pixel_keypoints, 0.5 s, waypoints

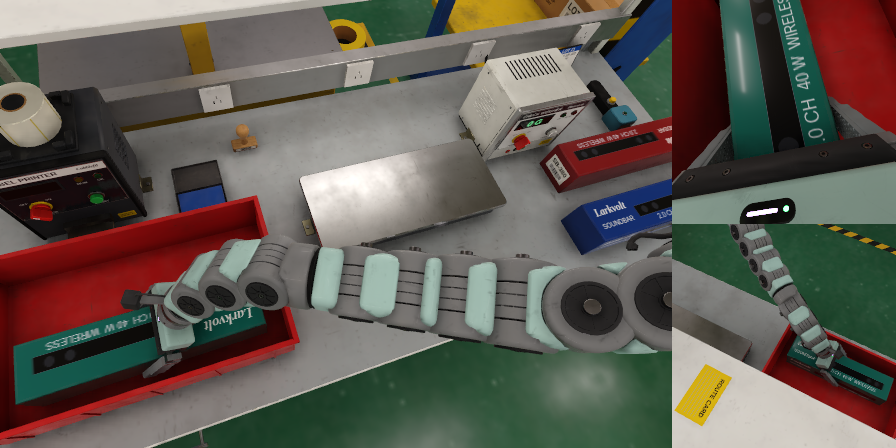R -358 220 770, -62 50 60, -34 -86 38, 110. Base. Camera 867, 11 -43 -90

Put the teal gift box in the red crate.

R342610401322709406309596415 B500500500
